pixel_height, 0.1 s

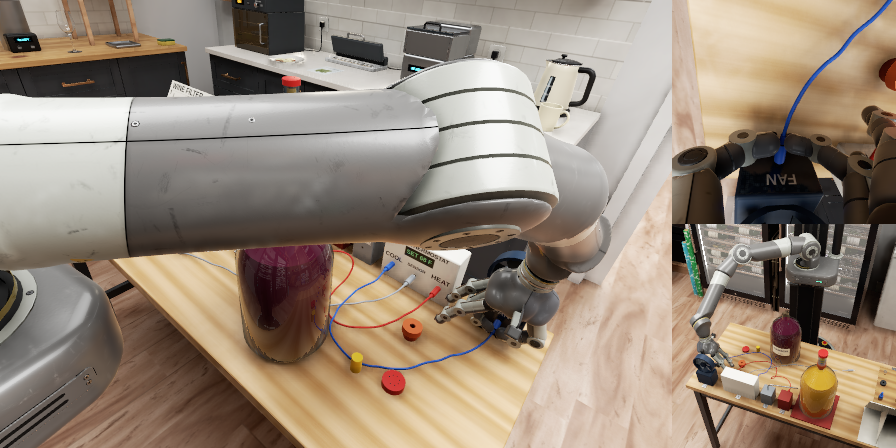R 342 566 490, -4 98 20, -84 -14 53, 3, tips 0 -16 158, 30 95 176, 0 10 161, -30 95 176. Base. Camera 610, 3 56 83, 100 -6 0

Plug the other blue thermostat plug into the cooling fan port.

R493326046500499499497t500512493i500501500m500479485r500500500 B500500500
